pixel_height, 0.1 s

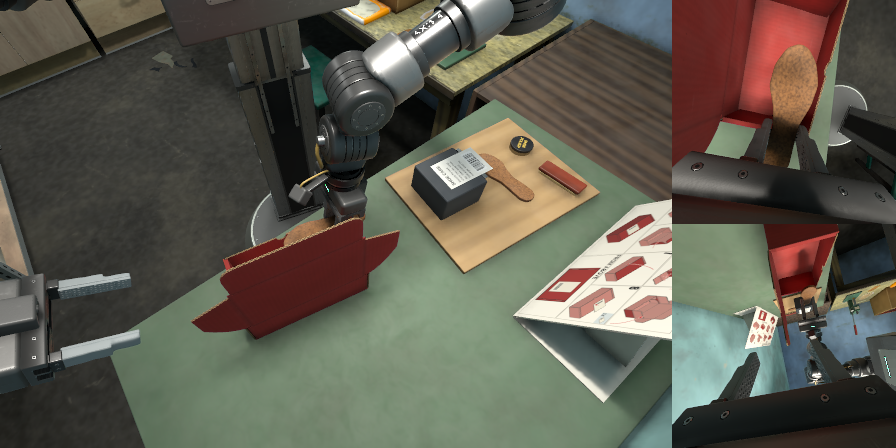R -281 421 154, 82 42 38, -43 1 91, 70. L -35 594 384, -16 99 -7, -42 0 91, 34. Base. Camera 727, -4 84 54, 100 5 0

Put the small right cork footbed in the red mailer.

R123308306 L303237126500501500490 B500500500
